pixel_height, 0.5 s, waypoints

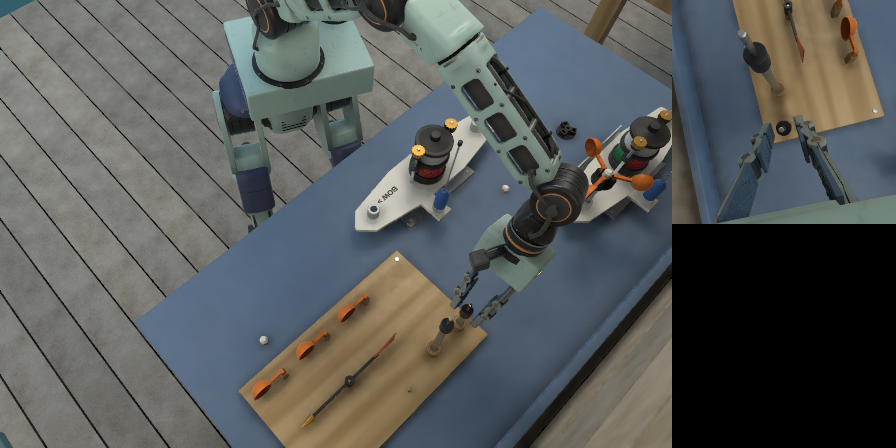R 233 900 319, -24 94 -23, -68 0 73, 33. Base. Camera 1004, 0 88 47, 100 0 0

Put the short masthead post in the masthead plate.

R468307100500500501467
